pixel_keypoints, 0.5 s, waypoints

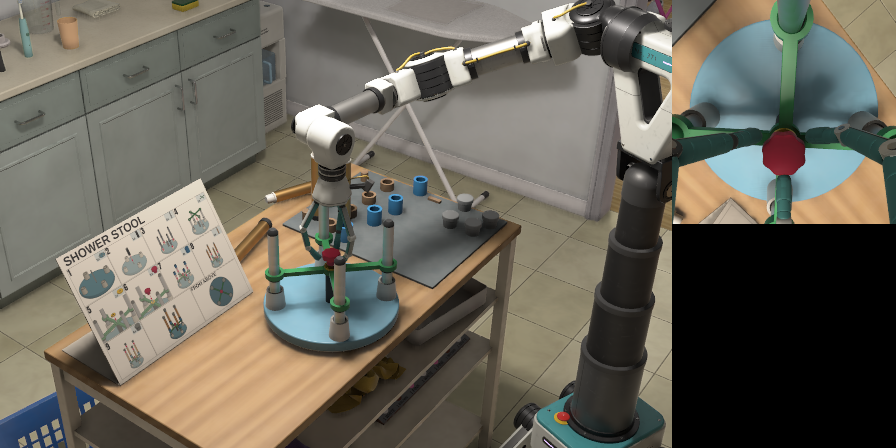R -9 67 2165, 0 84 54, -32 51 -80, 49, tips 0 -31 199, 26 15 199, -27 15 200. Base. Camera 1383, 0 -84 -54

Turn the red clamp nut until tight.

R495474499485531498506553501t500501500i500500500m499501500 B500500500
